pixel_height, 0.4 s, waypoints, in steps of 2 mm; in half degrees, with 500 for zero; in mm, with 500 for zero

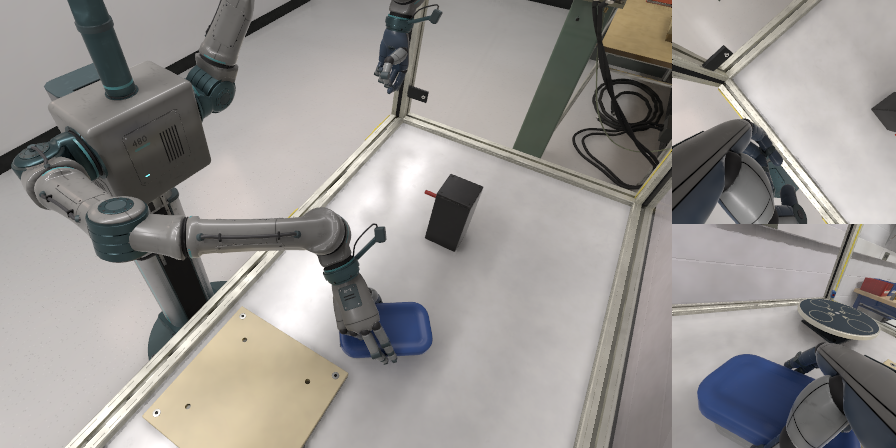R 101 721 378, 45 89 4, 10 -1 -100, 92, tips 19 -3 122, 24 106 118, 6 103 123, -8 28 64, -17 31 56. L 128 539 908, -41 57 -71, -31 -82 -48, 10, tips 18 -27 104, 18 -68 105, 6 -36 86, -9 -31 79, -18 -32 70. Camera 1715, 1 75 66, 100 -2 0

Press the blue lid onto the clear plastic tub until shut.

R383324505502500501484t501512501i498490503m500492501r500500498l501500501 L385090588500500500499t500500501i500500500m500500500r500500500l500500501
